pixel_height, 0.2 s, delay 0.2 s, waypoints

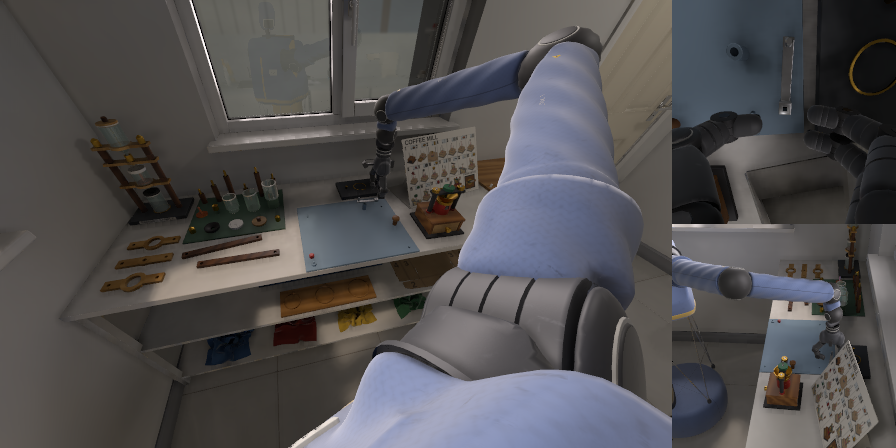R 189 569 862, -1 100 0, -9 0 100, 46, tips 0 -35 159, 15 33 160, -15 34 160. Base. Camera 627, 0 66 75, 100 0 0

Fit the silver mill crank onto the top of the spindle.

R377193050500500500481t500510500i500488500m500488500 B500500500
